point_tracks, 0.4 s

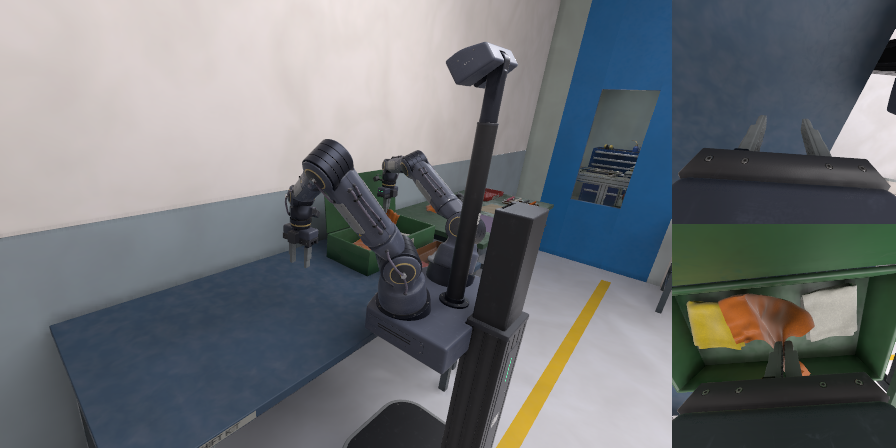R 251 -70 1789, -6 94 33, 70 -19 69, 3. L -119 122 1169, -5 94 33, 82 23 -53, 50. Base. Camera 1523, 6 -94 -33
0: (387.4, 185.9, 1.750)
1: (383.4, 209.4, 1.782)
2: (386.2, 208.7, 1.797)
10: (299.6, 226.0, 1.129)
11: (307.0, 263.2, 1.151)
12: (290.9, 257.1, 1.187)
base: (0.000, 0.000, 0.000)

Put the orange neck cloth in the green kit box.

0: (389.9, 190.7, 1.776)
1: (385.8, 213.9, 1.808)
2: (388.6, 213.1, 1.824)
